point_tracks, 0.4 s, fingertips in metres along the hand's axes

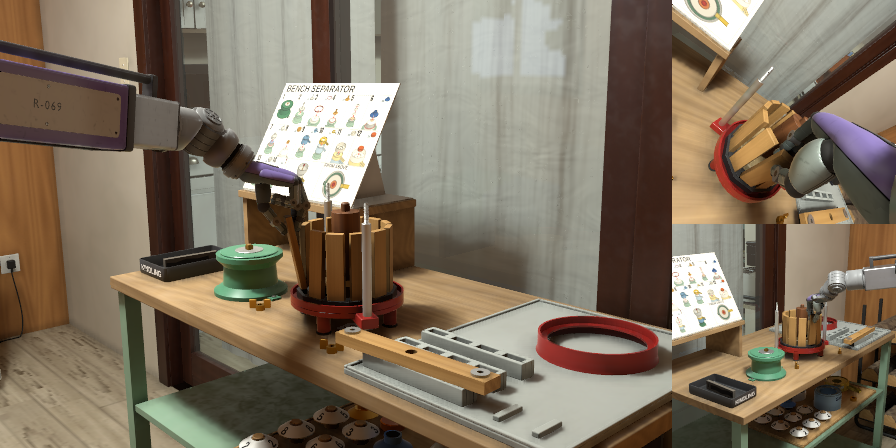R -83 3 1371, 25 96 14, 93 -28 24, 7, tips 16 35 122, 23 58 122, 7 57 123, -8 29 64, -17 31 56. Base. Camera 456, -2 -98 -20
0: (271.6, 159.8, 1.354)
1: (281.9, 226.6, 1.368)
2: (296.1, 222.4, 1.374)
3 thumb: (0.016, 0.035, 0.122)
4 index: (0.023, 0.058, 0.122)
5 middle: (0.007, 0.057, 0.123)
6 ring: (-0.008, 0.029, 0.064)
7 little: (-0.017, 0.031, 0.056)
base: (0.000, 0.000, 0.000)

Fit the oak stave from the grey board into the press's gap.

0: (284.8, 159.2, 1.349)
1: (289.5, 226.2, 1.368)
2: (300.2, 224.2, 1.373)
3 thumb: (0.017, 0.051, 0.116)
4 index: (0.022, 0.051, 0.120)
5 middle: (0.006, 0.047, 0.118)
6 ring: (-0.008, 0.029, 0.063)
7 little: (-0.017, 0.031, 0.057)
